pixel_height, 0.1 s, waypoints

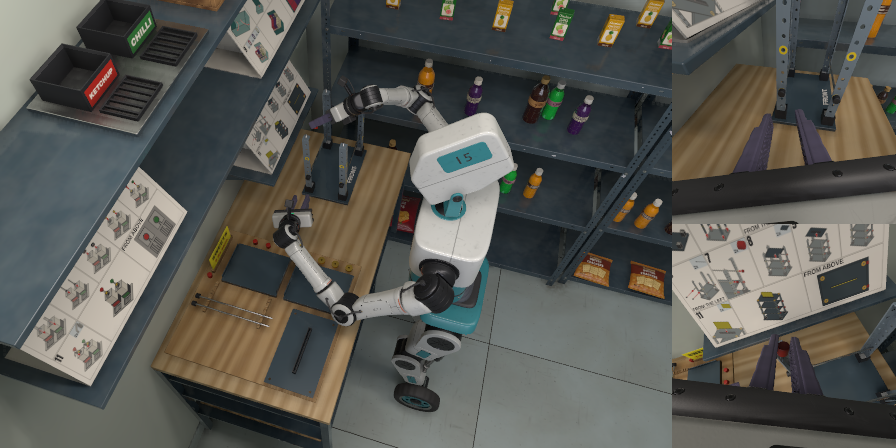R -79 1352 1304, -69 68 23, 57 33 75, 17. L -135 1551 1128, 14 45 88, 98 -16 -7, 34. Base. Camera 1727, -1 83 55, 100 1 0

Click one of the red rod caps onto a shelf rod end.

R311100413496517519483 L302196161498503526500 B500500500
